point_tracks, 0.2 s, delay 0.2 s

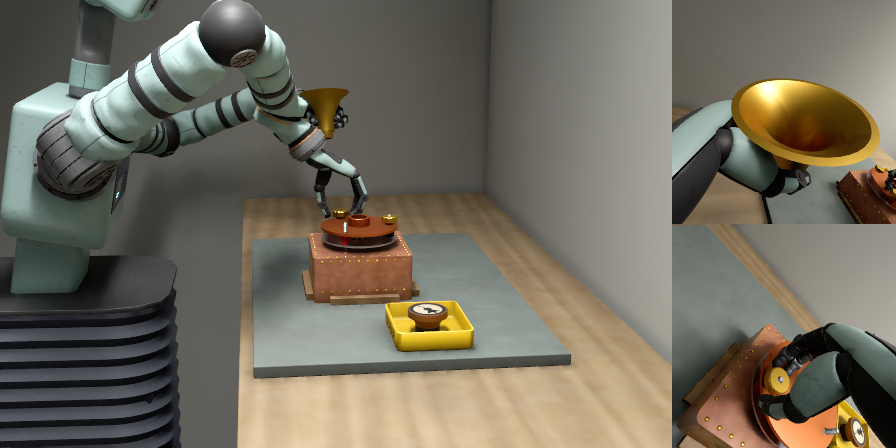R 6 -21 1637, 1 97 24, 100 -2 4, 30, tips 13 18 104, 20 61 105, 5 61 105. L -20 -211 1979, 9 53 -84, -100 3 -8, 28, tips 13 -19 105, 20 -58 105, 5 -60 105. Base. Camera 1363, -1 -97 -25
0: (338.1, 140.9, 1.608)
1: (323.8, 210.8, 1.636)
2: (353.1, 210.4, 1.638)
3: (0.013, 0.018, 0.104)
4: (0.020, 0.061, 0.105)
5: (0.005, 0.061, 0.105)
10: (321.0, 96.3, 2.080)
11: (313.9, 121.1, 1.977)
12: (336.9, 120.5, 1.981)
13: (0.013, -0.019, 0.105)
14: (0.020, -0.058, 0.105)
15: (0.005, -0.060, 0.105)
base: (0.000, 0.000, 0.000)

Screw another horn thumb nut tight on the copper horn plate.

0: (338.9, 140.7, 1.607)
1: (328.5, 211.8, 1.626)
2: (349.4, 208.9, 1.646)
3: (0.013, 0.022, 0.104)
4: (0.020, 0.056, 0.105)
5: (0.005, 0.056, 0.105)
10: (320.7, 96.0, 2.080)
11: (317.1, 120.7, 1.977)
12: (333.0, 120.4, 1.980)
13: (0.014, -0.032, 0.102)
14: (0.019, -0.051, 0.104)
15: (0.005, -0.054, 0.104)
